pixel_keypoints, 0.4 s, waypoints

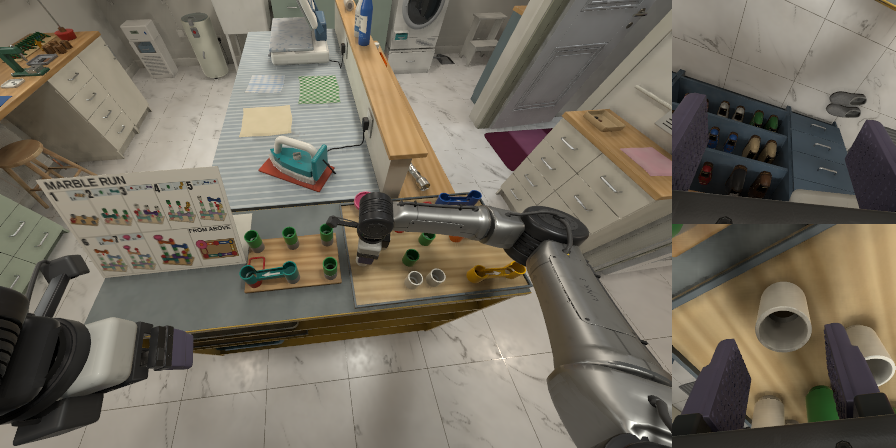R 85 73 624, 0 53 85, 16 -83 53, 52. L -238 171 268, 0 54 84, 95 -26 16, 94. Base. Head -18 57. Camera 657, 0 -54 -84

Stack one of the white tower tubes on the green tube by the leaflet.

R532512543 B500500500
